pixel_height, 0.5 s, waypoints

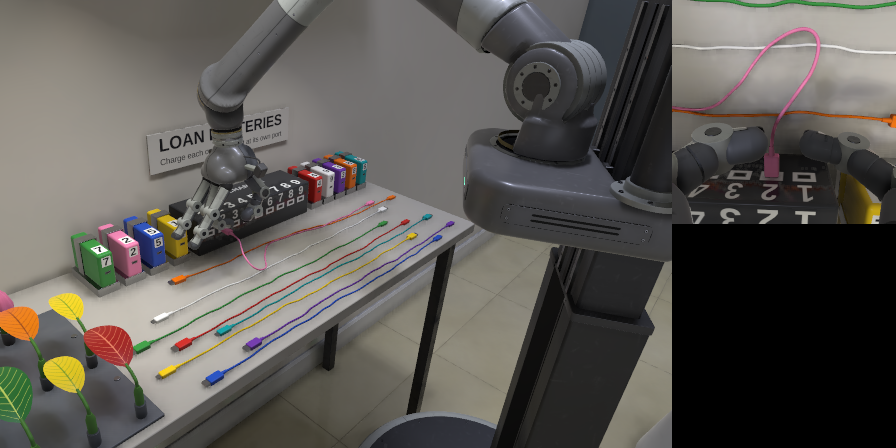R -169 512 971, 11 99 -3, -69 5 -73, 22, tips 0 -24 158, 30 124 157, 0 22 160, -30 124 157. Base. Camera 608, 4 46 89, 100 -8 0

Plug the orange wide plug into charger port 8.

R235235076504512488501t500500500i500500500m500500500r500500500 B500500500
